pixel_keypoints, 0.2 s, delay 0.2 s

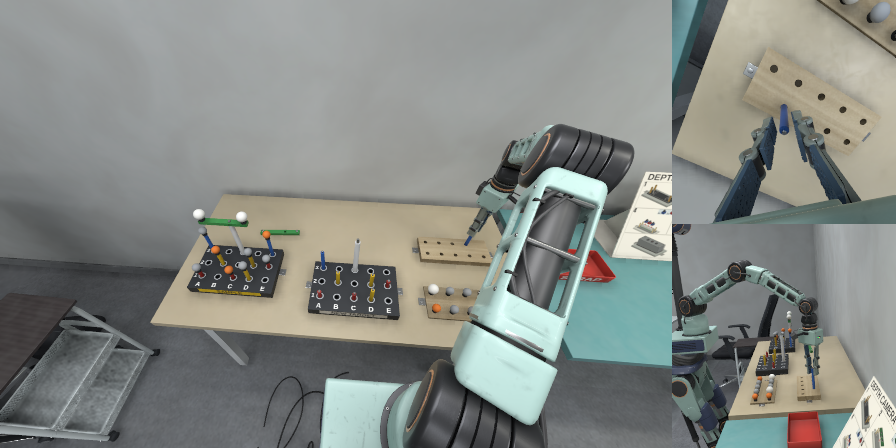R 471 14 861, 0 67 74, -76 48 -44, 25. Base. Camera 758, 0 -67 -74

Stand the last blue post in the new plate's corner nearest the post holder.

R654466500639503494636507506 B500500500
